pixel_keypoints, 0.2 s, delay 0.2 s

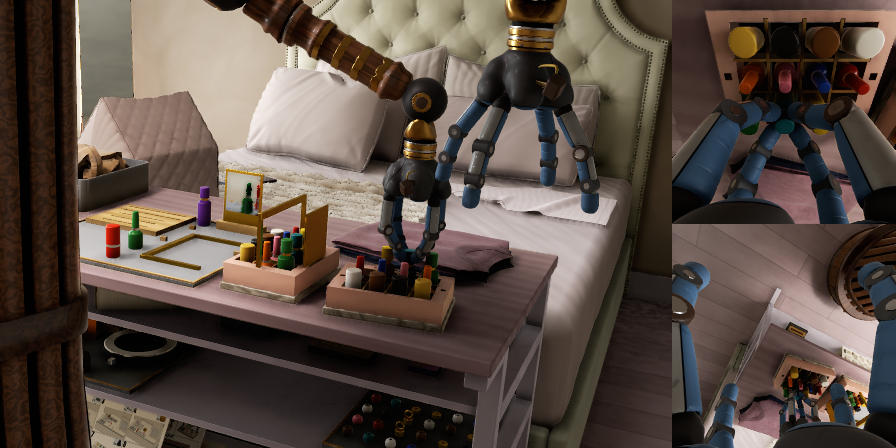R 240 -53 1121, -7 96 26, -77 -22 60, 195, tips 0 -110 179, 109 0 179, 0 109 179, -109 0 179. L 140 51 1549, -7 96 26, -87 7 -49, 20, tips 0 20 179, 19 0 179, -1 -20 179, -20 1 179. Base. Camera 553, 6 -96 -26

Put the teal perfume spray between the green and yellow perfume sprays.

R685308500t500500500m500500500 L579440499561535497584531501t500510500i512500500m500490500r490499500 B500500500
